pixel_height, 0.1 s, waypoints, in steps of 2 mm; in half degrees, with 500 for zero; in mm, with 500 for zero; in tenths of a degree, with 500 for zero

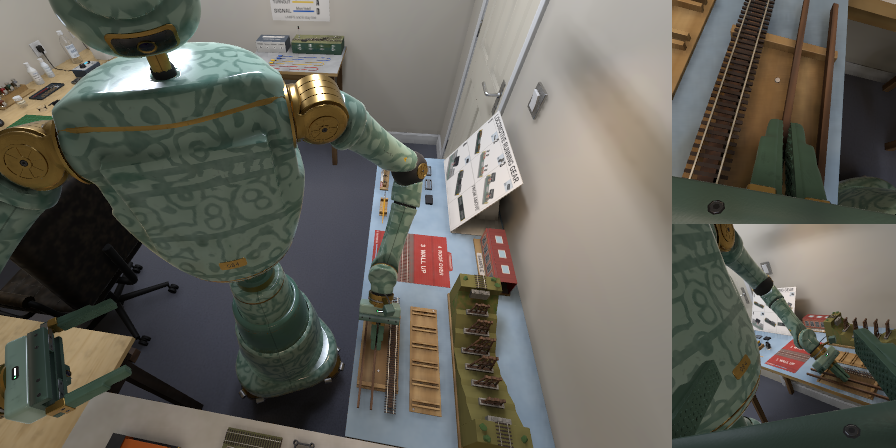R -356 468 176, 84 7 54, 54 5 -84, 110. L 86 899 312, -11 71 -70, -99 0 15, 5. Base. Camera 1726, -2 76 65, 100 3 0

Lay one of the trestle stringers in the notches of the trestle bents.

R111337629 L375343416500500500496 B500500500
